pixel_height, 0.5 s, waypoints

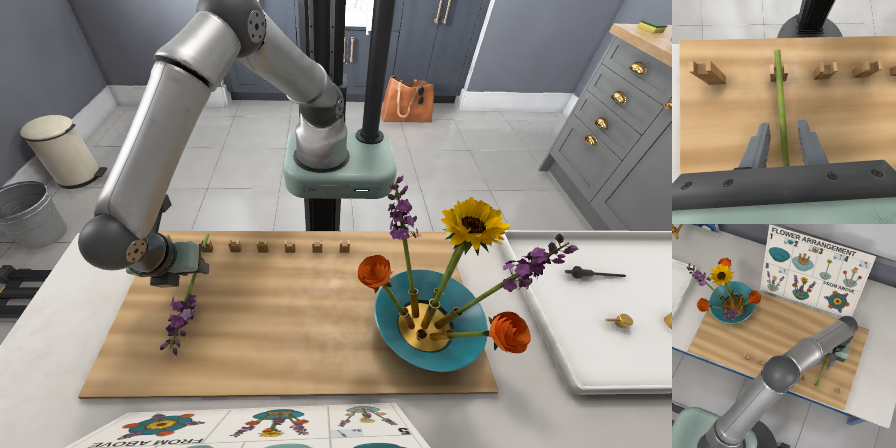R -267 547 395, 10 89 45, 99 -12 2, 32. Camera 593, 2 72 69, 100 -3 0

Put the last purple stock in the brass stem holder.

R195270034
